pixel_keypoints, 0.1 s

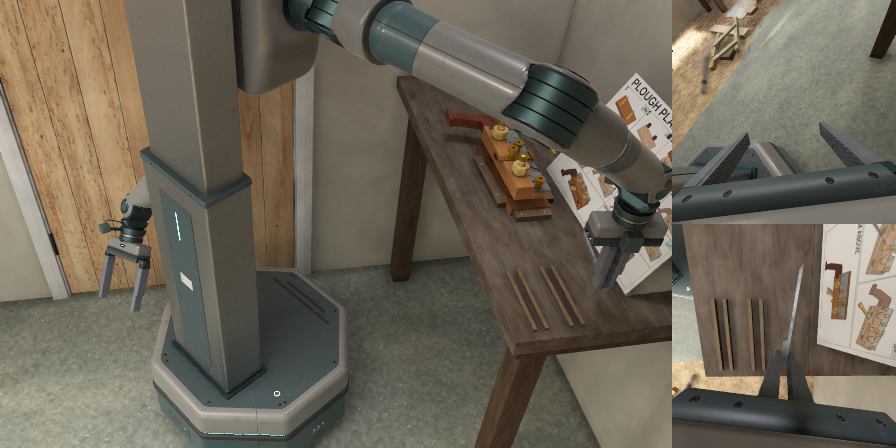R 522 113 1356, -3 74 67, 100 1 3, 11. L -593 208 1899, -21 98 7, -80 -21 57, 128. Base. Camera 1845, 3 -74 -67

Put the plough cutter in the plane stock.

R769475506746542507757545505 L292548500268601500301622500 B500500500
